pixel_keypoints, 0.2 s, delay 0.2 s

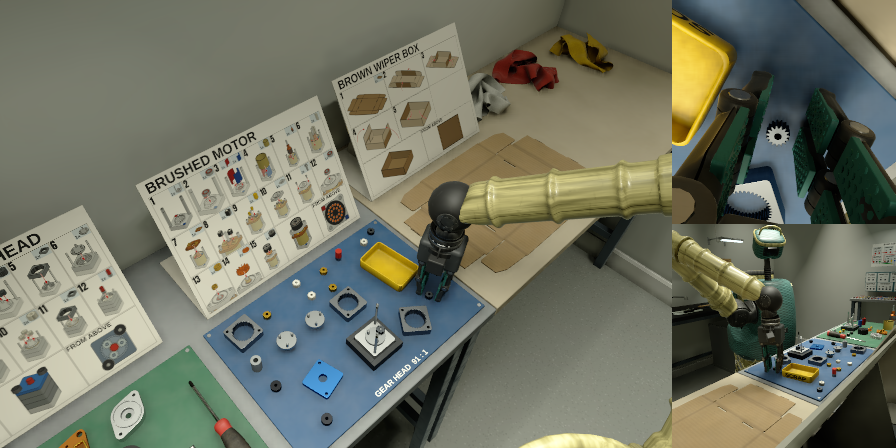R 198 124 1060, -2 67 74, 91 32 -26, 27. Camera 890, 1 -67 -74

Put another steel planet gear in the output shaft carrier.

R605533500588584498602592502
